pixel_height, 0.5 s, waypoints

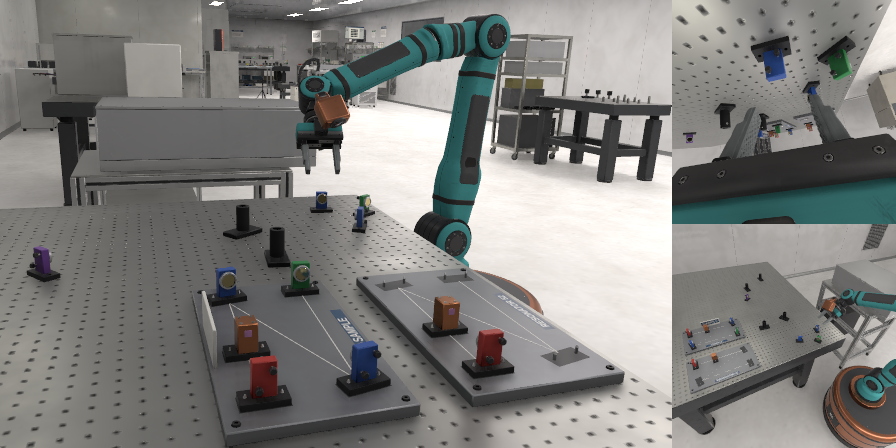R -24 252 1424, 12 70 -70, 99 0 17, 60. Base. Camera 354, 1 26 96, 100 -3 0

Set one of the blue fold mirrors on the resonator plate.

R320176078501501500500 B500500500
